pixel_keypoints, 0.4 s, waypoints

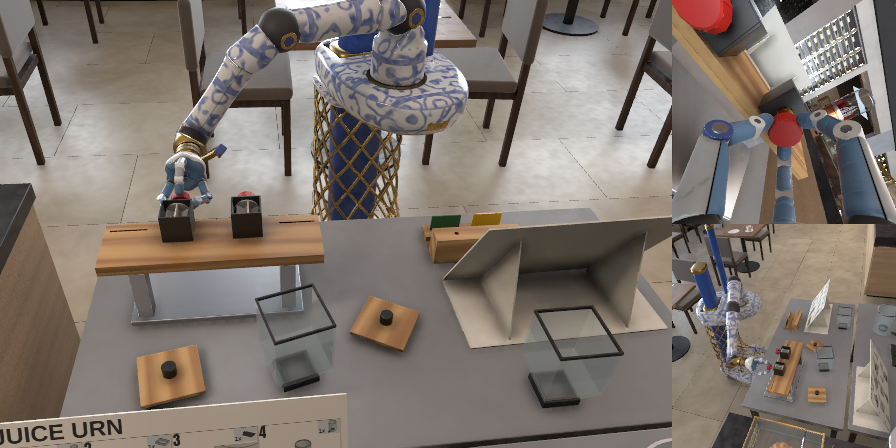R -313 -49 1201, 11 61 -78, -84 -36 -40, 30, tips 0 -22 145, 21 13 146, -20 12 146. Base. Camera 891, 3 -79 -62

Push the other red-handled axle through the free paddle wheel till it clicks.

R351419493353473491337463495t500526485i464481473m535480473
